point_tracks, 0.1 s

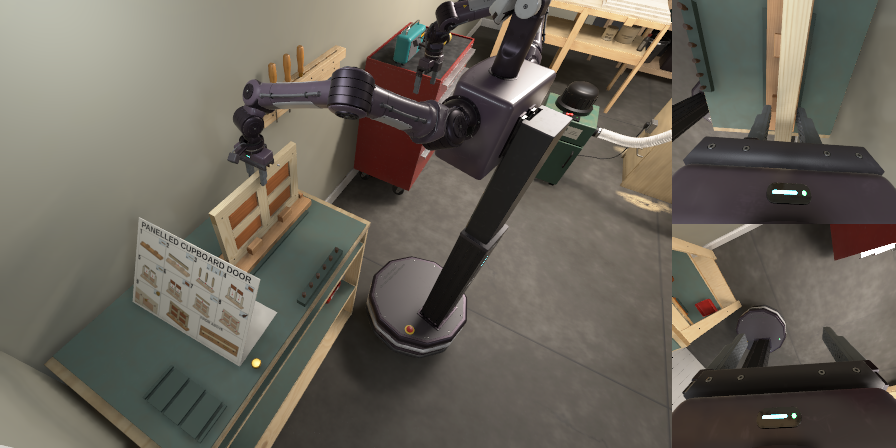R 373 -583 1460, -5 64 76, 70 -52 48, 110. L -248 -143 1100, -5 64 76, -86 -41 29, 36. Base. Camera 1050, 5 -64 -76
0: (431.1, 55.8, 1.368)
1: (414.5, 89.8, 1.428)
2: (432.4, 79.7, 1.491)
10: (251.9, 147.1, 1.008)
11: (249.9, 174.5, 1.108)
12: (263.9, 181.1, 1.092)
base: (0.000, 0.000, 0.000)

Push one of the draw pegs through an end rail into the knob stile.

0: (431.0, 55.7, 1.368)
1: (414.5, 89.7, 1.428)
2: (432.4, 79.7, 1.491)
10: (251.6, 144.7, 1.003)
11: (249.6, 172.5, 1.102)
12: (263.7, 179.1, 1.086)
